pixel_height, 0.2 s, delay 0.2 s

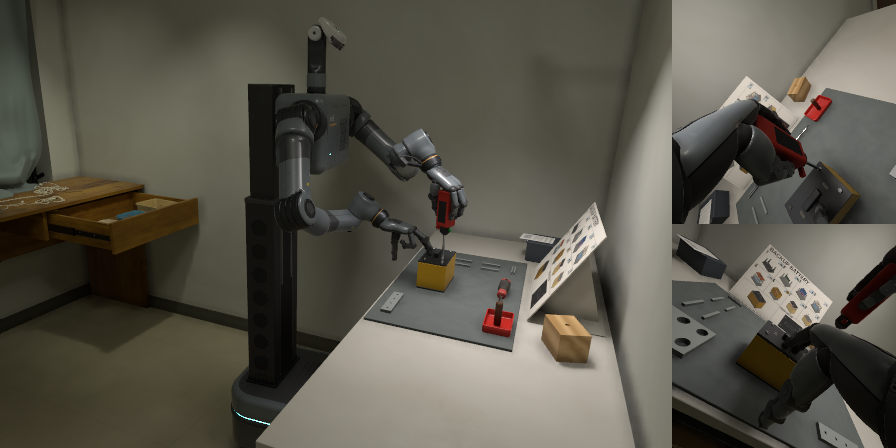R 257 523 1499, 33 93 -13, 86 -35 -38, 96, tips 17 -13 122, 29 102 124, 6 108 125, -13 40 66. L 328 361 1393, 7 100 0, -74 5 68, 35, tips 11 -21 122, 26 -72 124, 6 -74 125, -14 -65 121. Base. Camera 613, 1 28 96, 100 -3 0

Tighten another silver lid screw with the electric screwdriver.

R410257076502499506491t500501500i499489502m500489502r500500500 L445216242501500501485t506468490i499519495m500513496r500501500 B500500500
